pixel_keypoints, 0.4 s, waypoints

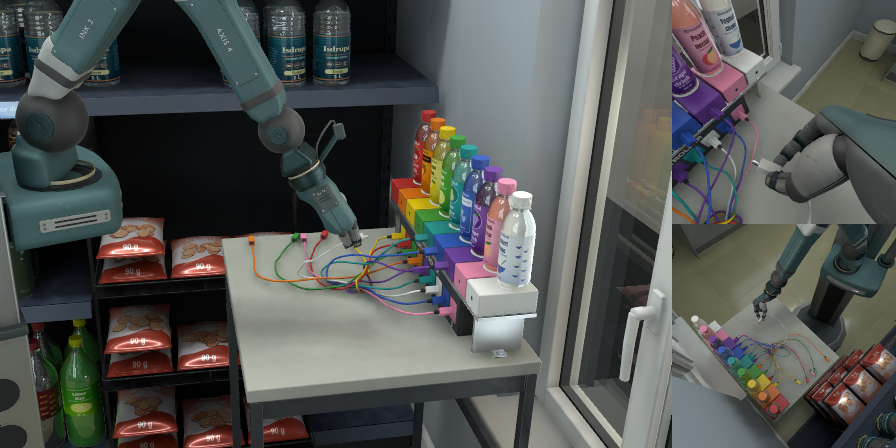R 29 24 1439, 29 50 82, 40 71 -58, 1, tips 15 35 124, 16 57 125, 7 45 63. Base. Camera 752, 1 -92 -39

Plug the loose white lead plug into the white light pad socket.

R563545435585591435587603437t502517494i503484493m500500500 B500500500
